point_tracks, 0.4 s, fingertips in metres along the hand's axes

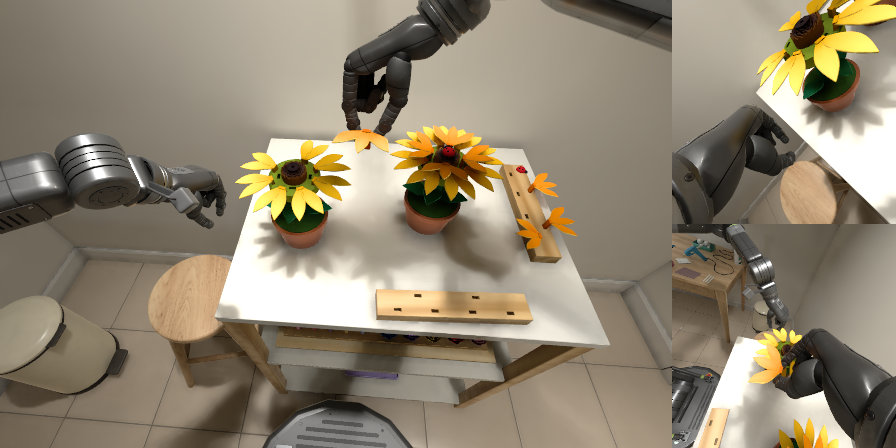R 40 -122 418, -10 81 58, -95 -25 19, 2, tips 15 33 124, 16 57 125, 7 44 72, -10 41 64, -21 39 58. L -229 -15 588, 1 61 79, -40 73 -56, 7, tips 15 -31 124, 15 -62 125, 7 -44 74, -10 -40 66, -22 -39 59. Base. Head 5 49. Camera 1359, 0 -61 -79
0: (382.4, 25.0, 0.349)
1: (373.4, 132.6, 0.416)
2: (357.2, 129.3, 0.420)
3 thumb: (0.015, 0.033, 0.124)
4 index: (0.016, 0.057, 0.125)
5 middle: (0.007, 0.044, 0.072)
6 ring: (-0.010, 0.041, 0.064)
7 little: (-0.021, 0.039, 0.058)
10: (188.8, 166.9, 0.493)
11: (208.3, 220.3, 0.580)
12: (217.2, 210.2, 0.595)
13 thumb: (0.015, -0.031, 0.124)
14 index: (0.015, -0.062, 0.125)
15 middle: (0.007, -0.044, 0.074)
16 ring: (-0.010, -0.040, 0.066)
17 little: (-0.022, -0.039, 0.059)
base: (0.000, 0.000, 0.000)
head: (0.082, 0.861)

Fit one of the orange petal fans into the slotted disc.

0: (305.4, 60.4, 0.395)
1: (313.2, 151.4, 0.464)
2: (299.6, 150.4, 0.465)
3 thumb: (0.015, 0.035, 0.124)
4 index: (0.016, 0.056, 0.125)
5 middle: (0.007, 0.043, 0.072)
7 little: (-0.021, 0.039, 0.057)
10: (188.6, 167.1, 0.493)
11: (208.1, 220.5, 0.581)
12: (216.9, 210.3, 0.595)
13 thumb: (0.015, -0.032, 0.124)
17 little: (-0.021, -0.039, 0.059)
